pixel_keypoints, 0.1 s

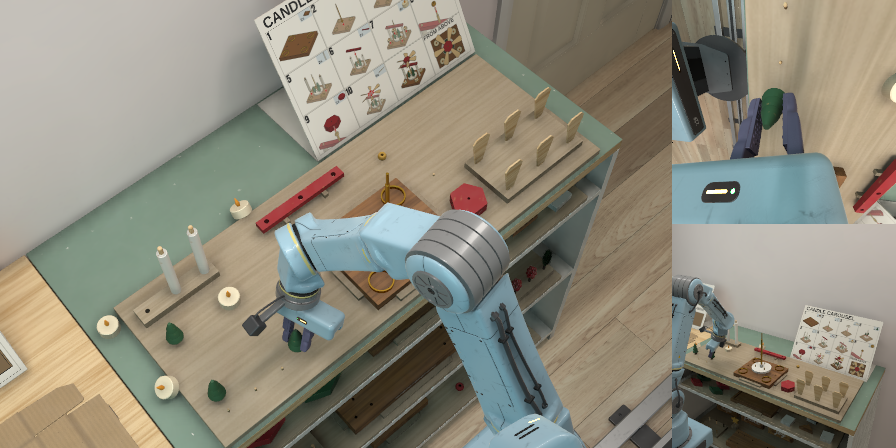R -72 179 1465, -14 75 64, -85 -43 31, 23. Base. Camera 1400, -5 -54 -84

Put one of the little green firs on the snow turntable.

R465528512467615513455610507 B500500500
